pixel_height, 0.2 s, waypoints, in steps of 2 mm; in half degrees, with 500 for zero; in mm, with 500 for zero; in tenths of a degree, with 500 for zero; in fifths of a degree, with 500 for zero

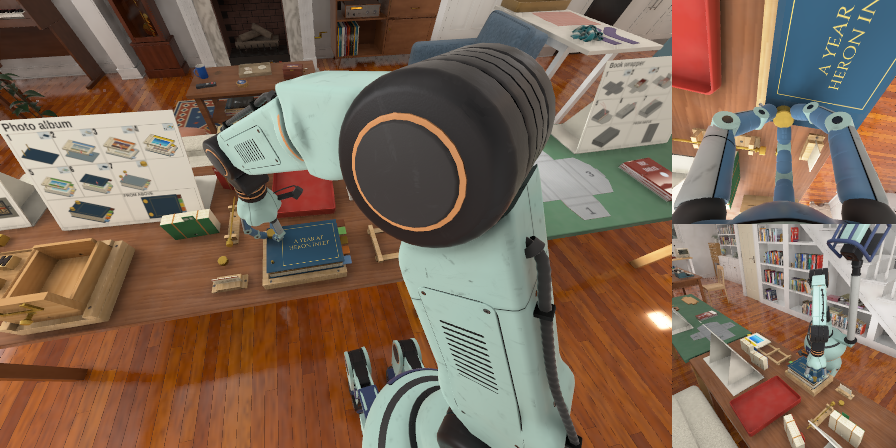R -170 501 325, 1 100 0, -15 0 -99, 18, tips 0 -18 146, 15 8 146, -14 8 146. Base. Head -10 55. Camera 1421, 0 82 57, 100 0 0

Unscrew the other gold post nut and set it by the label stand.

R270231460500456501485t500515493i484488490m517489490 B500500500
